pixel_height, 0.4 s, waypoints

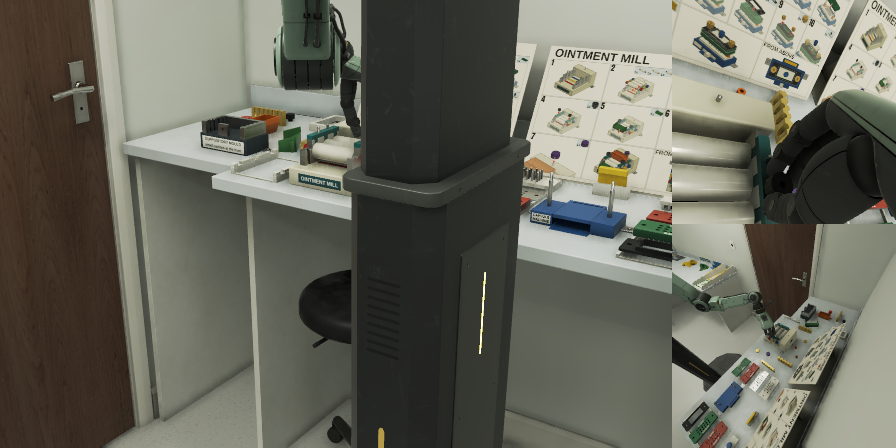R 58 406 1668, 0 100 1, 90 -1 44, 15, tips 19 39 148, 31 73 150, 8 73 149, -14 52 67. Base. Camera 533, 0 35 94, 100 1 0

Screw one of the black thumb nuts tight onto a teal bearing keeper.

R365125130503500494501t500499500i500501500m500501500r500500500 B500500500
